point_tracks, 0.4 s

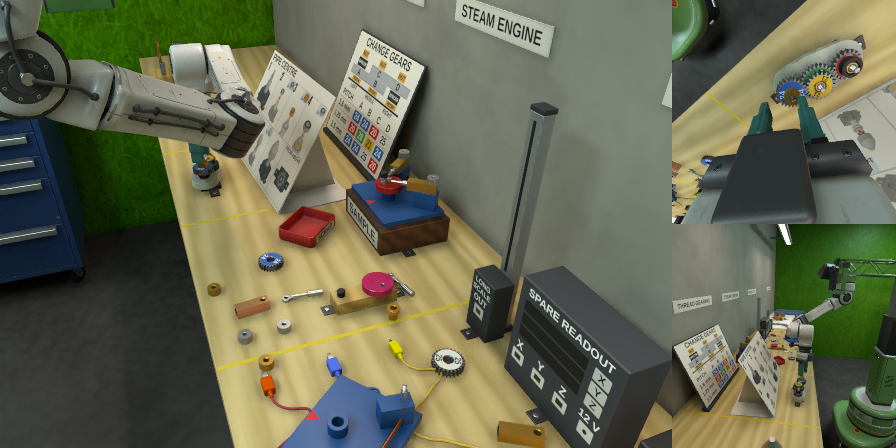R -331 -172 1348, 0 84 54, 8 -54 84, 39. Base. Camera 683, 0 -84 -54
0: (192.6, 105.5, 1.283)
1: (196.1, 157.7, 1.323)
2: (202.9, 147.4, 1.373)
base: (0.000, 0.000, 0.000)

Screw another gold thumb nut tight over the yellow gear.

0: (192.8, 115.0, 1.208)
1: (200.3, 170.0, 1.248)
2: (200.1, 158.8, 1.297)
